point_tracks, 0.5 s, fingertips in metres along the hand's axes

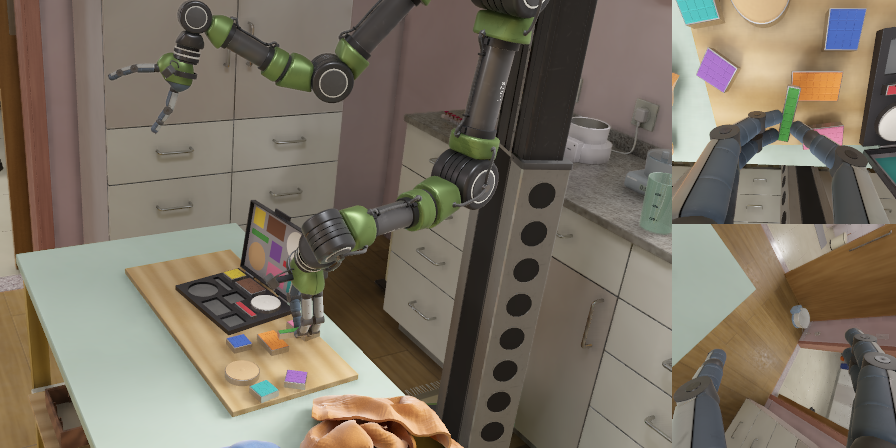R -457 -281 1811, -81 57 11, -58 -78 -23, 126, tips 0 -75 146, 12 74 147, -12 74 147. L -65 195 1504, -9 91 41, -45 -40 80, 9, tips 0 15 145, 12 -10 147, -12 -12 146. Camera 871, 9 -91 -41
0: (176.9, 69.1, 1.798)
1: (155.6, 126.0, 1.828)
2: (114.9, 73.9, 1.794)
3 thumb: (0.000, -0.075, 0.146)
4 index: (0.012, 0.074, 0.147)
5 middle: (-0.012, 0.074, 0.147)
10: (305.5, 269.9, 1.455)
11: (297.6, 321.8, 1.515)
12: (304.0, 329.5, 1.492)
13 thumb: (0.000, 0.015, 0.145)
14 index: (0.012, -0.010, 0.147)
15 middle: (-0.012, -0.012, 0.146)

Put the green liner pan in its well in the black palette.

0: (176.5, 69.3, 1.798)
1: (155.3, 126.2, 1.828)
2: (114.5, 74.1, 1.794)
10: (254.4, 235.5, 1.543)
11: (250.5, 288.8, 1.594)
12: (249.6, 293.1, 1.575)
13 thumb: (0.000, 0.007, 0.142)
14 index: (0.012, -0.003, 0.143)
15 middle: (-0.012, -0.007, 0.144)
